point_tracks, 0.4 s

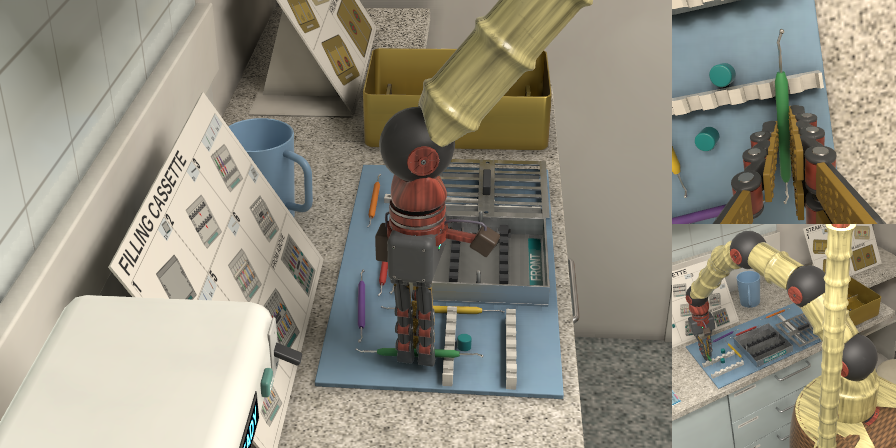R 100 149 1374, 4 85 52, -27 51 -81, 9. Camera 884, -4 -85 -52
0: (416.6, 263.0, 1.311)
1: (419.3, 337.5, 1.385)
2: (414.4, 351.5, 1.362)

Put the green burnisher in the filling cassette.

0: (438.5, 207.9, 1.326)
1: (438.6, 286.2, 1.398)
2: (436.2, 295.4, 1.381)
